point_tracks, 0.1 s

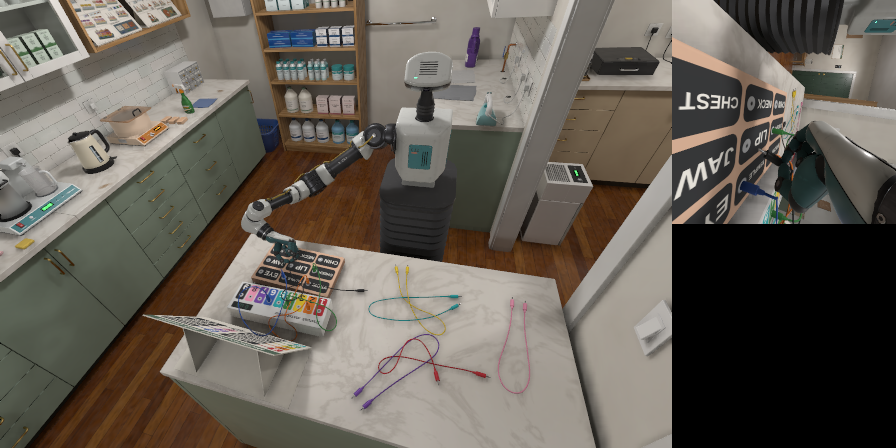R -177 153 1240, 26 95 -15, 96 -24 12, 0, tips 17 38 106, 19 53 109, 7 45 63, -10 43 56, -22 42 51. Base. Camera 1898, -9 -73 -68
0: (282.3, 232.8, 1.259)
1: (286.9, 263.1, 1.239)
2: (292.0, 261.8, 1.241)
3: (0.017, 0.038, 0.106)
4: (0.019, 0.053, 0.109)
5: (0.007, 0.045, 0.063)
6: (-0.010, 0.043, 0.056)
7: (-0.022, 0.042, 0.051)
base: (0.000, 0.000, 0.000)

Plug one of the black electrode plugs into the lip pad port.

0: (282.3, 233.1, 1.260)
1: (286.9, 263.4, 1.240)
2: (292.0, 262.1, 1.242)
3: (0.018, 0.045, 0.103)
4: (0.020, 0.047, 0.105)
6: (-0.010, 0.044, 0.056)
7: (-0.021, 0.041, 0.051)
base: (0.000, 0.000, -0.001)
